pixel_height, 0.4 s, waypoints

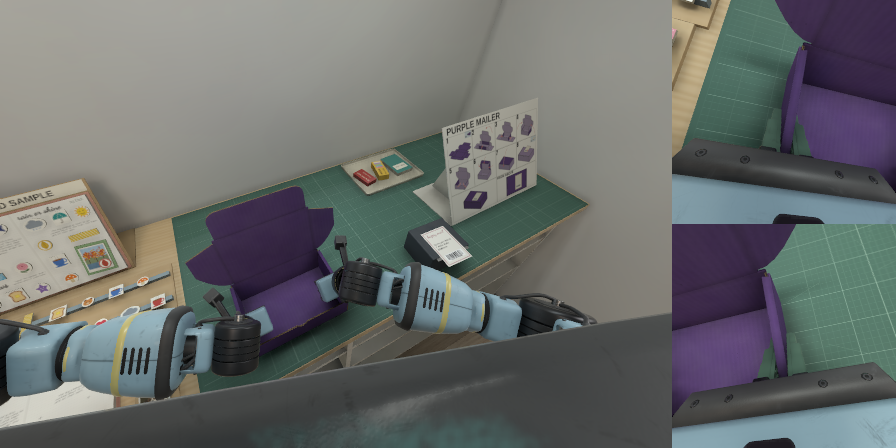R -13 599 354, -28 81 52, 88 0 47, 9. L -212 603 247, -27 81 52, 88 -1 48, 9. Base. Camera 632, 0 74 67, 100 0 0

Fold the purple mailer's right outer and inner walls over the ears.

R330282013499500500499 L244322018501502500499 B500500500
